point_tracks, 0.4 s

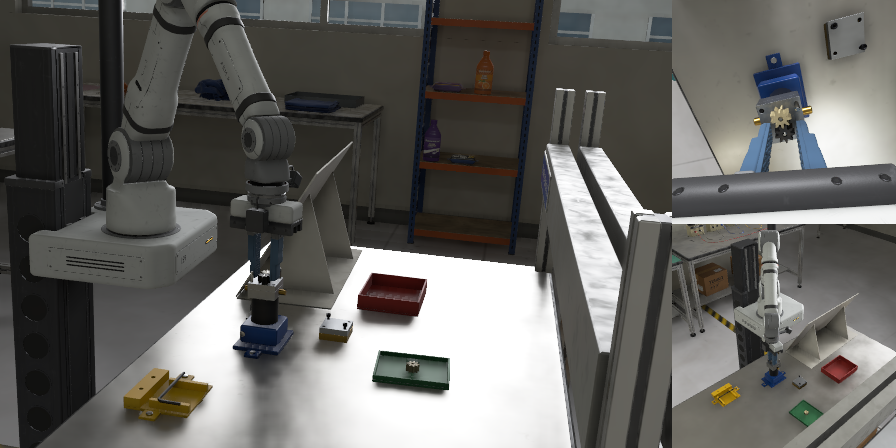R -119 79 1335, -5 97 25, 93 13 -33, 26. Base. Camera 1349, 5 -97 -25
0: (265.7, 200.2, 1.305)
1: (251.7, 268.0, 1.342)
2: (276.3, 272.1, 1.327)
base: (0.000, 0.000, 0.000)

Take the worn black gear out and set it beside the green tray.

0: (265.7, 200.2, 1.305)
1: (258.5, 269.1, 1.338)
2: (269.3, 270.9, 1.331)
